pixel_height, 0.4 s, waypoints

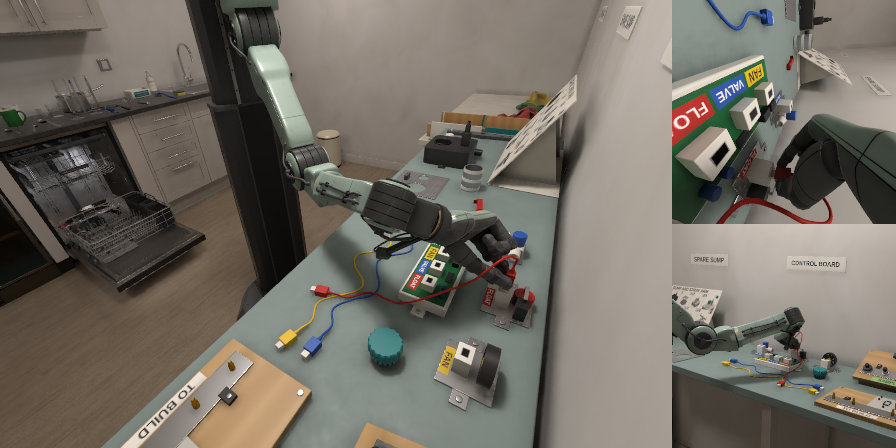R 279 397 400, 63 62 -47, 62 -2 79, 3, tips 13 41 147, 23 72 150, 8 54 76, -14 51 67. Base. Camera 459, -3 56 83, 100 6 0

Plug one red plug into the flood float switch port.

R501280052500494500497t509522493i503474489m500499501r500499500 B500500500
